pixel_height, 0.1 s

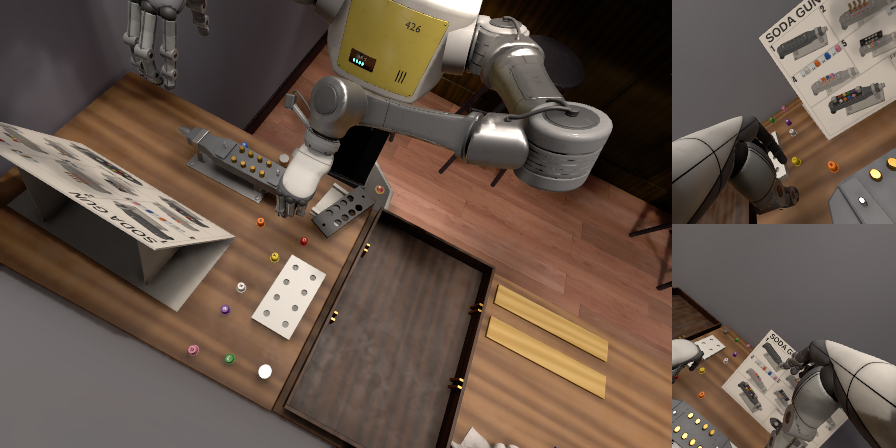R -151 391 449, 0 100 0, -35 0 -94, 104, tips 9 -10 133, 25 112 135, 7 113 135, -11 113 131. L 28 637 344, 0 100 0, 42 0 91, 21, tips 14 -25 134, 16 -77 135, 7 -47 80, -11 -43 71. Base. Camera 766, 17 89 42, 98 -19 0

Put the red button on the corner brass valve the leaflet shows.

R186052374500500500500t500500500 L301221089500495500499t499500500i500500500m500500500r500501500 B500500500
